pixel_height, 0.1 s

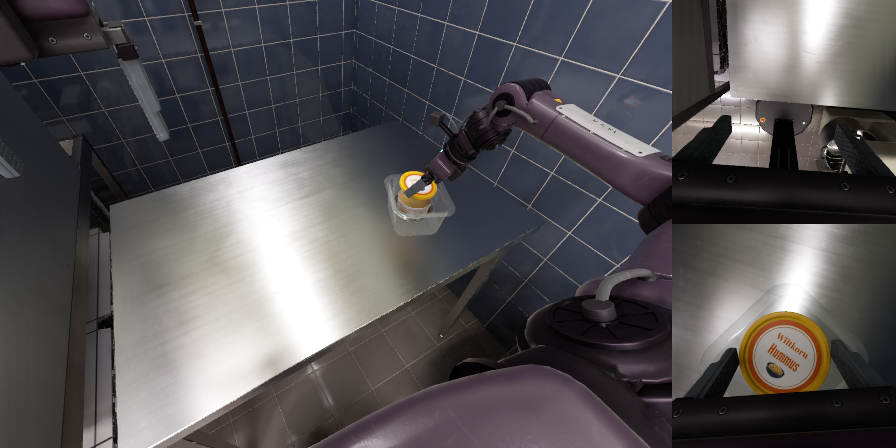R 216 466 583, -40 87 30, 60 0 80, 98. L -229 141 234, 0 100 0, 87 0 49, 110. Camera 601, 0 73 68, 100 0 0

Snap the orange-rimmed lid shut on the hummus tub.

R418187114500499500492 L087141460
